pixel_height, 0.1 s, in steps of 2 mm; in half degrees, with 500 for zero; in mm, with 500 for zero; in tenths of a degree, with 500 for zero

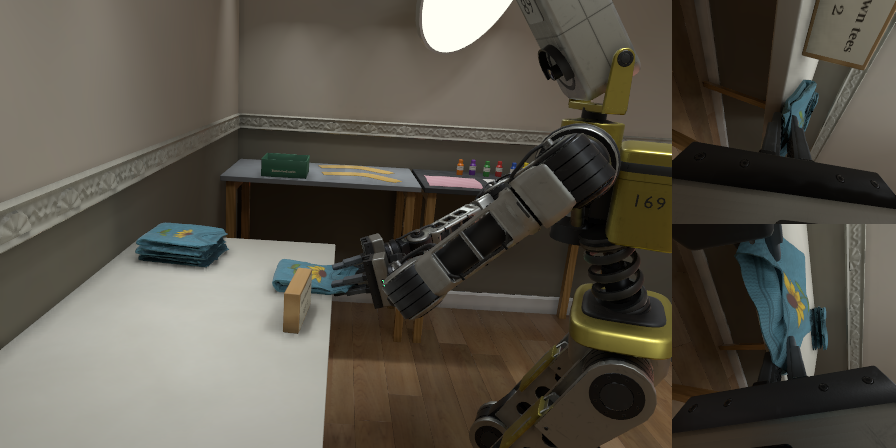R 32 464 1258, -94 31 -13, -30 -95 -5, 9. L 31 465 1149, -94 31 16, -31 -95 5, 10. Base. Camera 1255, 2 27 96, 100 -6 0

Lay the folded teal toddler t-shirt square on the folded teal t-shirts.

R338269396500500499495 L337287396499500499496 B500500500
